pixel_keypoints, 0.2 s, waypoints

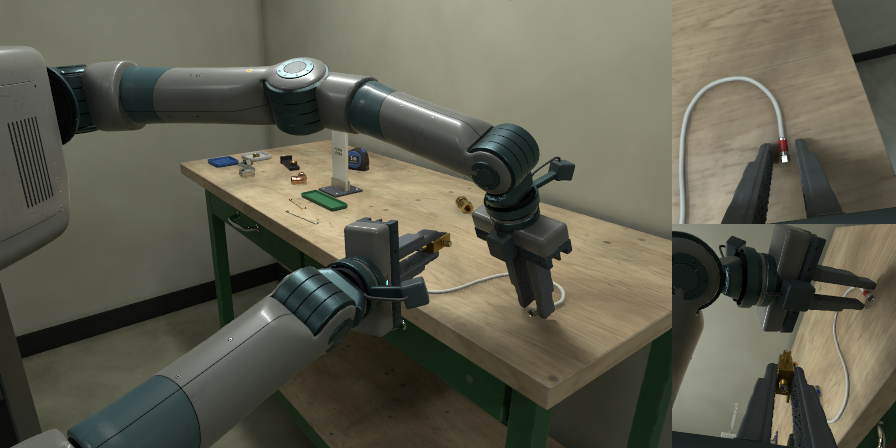R 127 29 711, 59 -22 78, 6 97 23, 16. L 302 119 774, 37 77 52, 49 31 -82, 26. Camera 417, -2 -93 -36

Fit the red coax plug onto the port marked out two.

R545568500589519503590540497 L684533504711631504686612504
